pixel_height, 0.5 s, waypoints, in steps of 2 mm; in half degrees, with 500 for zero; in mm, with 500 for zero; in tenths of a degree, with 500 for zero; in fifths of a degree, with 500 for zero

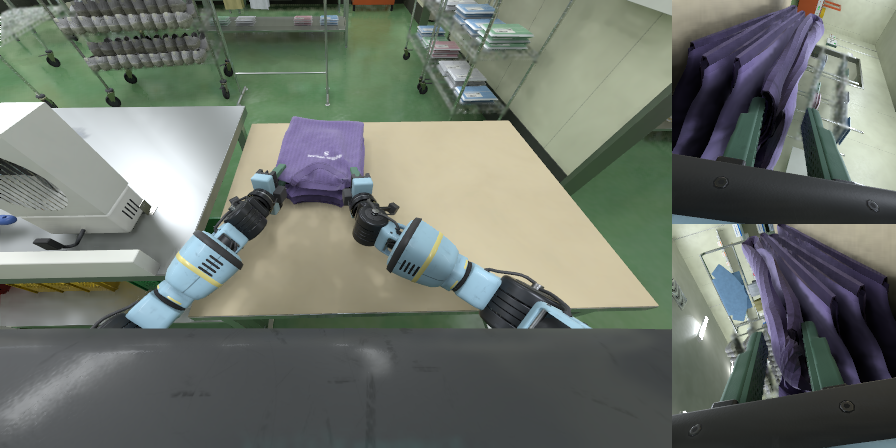R 52 469 496, -12 20 97, -1 98 -20, 30. L -156 466 505, 24 19 95, -1 -98 19, 32. Base. Head 0 55. Camera 1348, 0 82 57, 100 0 0

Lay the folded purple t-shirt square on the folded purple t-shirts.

R353176440502500500503 L281172444502500499500 B500500500
